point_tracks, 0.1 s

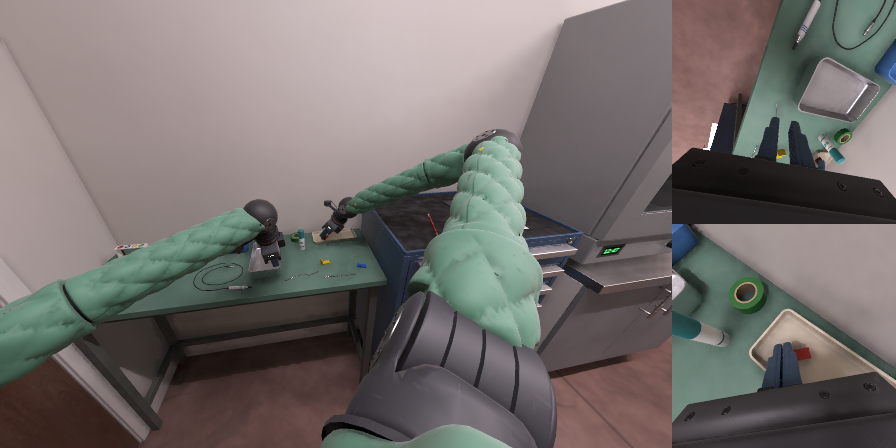R -61 50 1044, -55 56 63, 46 -42 78, 1. L -199 118 730, -2 66 75, -34 -71 62, 15. Camera 576, 0 -88 -48
0: (336.1, 219.0, 0.968)
1: (320.8, 234.7, 1.035)
2: (323.0, 232.6, 1.052)
10: (266.2, 236.5, 0.640)
11: (273.1, 255.0, 0.741)
12: (274.9, 263.6, 0.720)

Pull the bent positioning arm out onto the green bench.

0: (336.0, 219.0, 0.968)
1: (320.8, 234.7, 1.035)
2: (322.9, 232.7, 1.051)
10: (264.0, 235.2, 0.632)
11: (271.2, 253.7, 0.733)
12: (272.7, 262.6, 0.711)
